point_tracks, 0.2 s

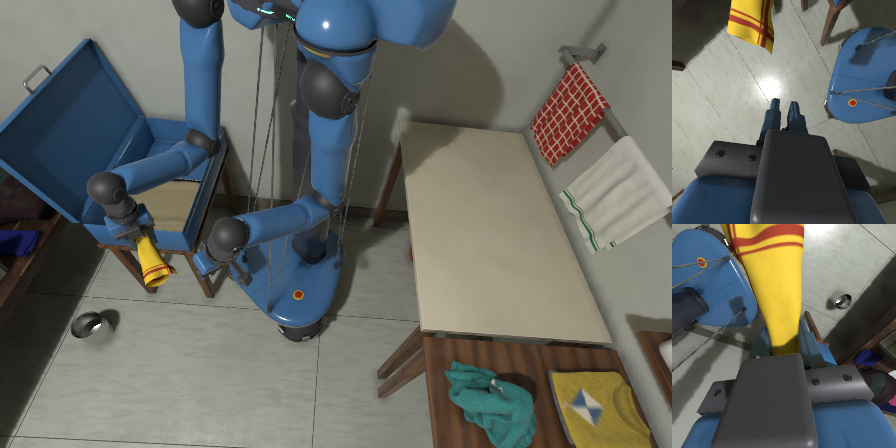R -535 49 931, -10 58 81, -82 41 -39, 38. L -334 123 864, -50 45 74, 64 -37 67, 14. Base. Camera 1215, 10 -58 -81
0: (125.5, 215.0, 0.834)
1: (154.0, 236.1, 0.943)
2: (132.3, 245.1, 0.920)
10: (217.2, 252.8, 0.775)
11: (211.8, 267.6, 0.875)
12: (200.0, 273.7, 0.852)
base: (0.000, 0.000, 0.000)

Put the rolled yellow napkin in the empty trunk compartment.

0: (125.5, 215.0, 0.833)
1: (153.2, 236.4, 0.941)
2: (133.0, 244.8, 0.920)
10: (217.2, 252.9, 0.775)
11: (211.7, 267.6, 0.875)
12: (200.0, 273.8, 0.852)
base: (-0.001, -0.001, -0.025)
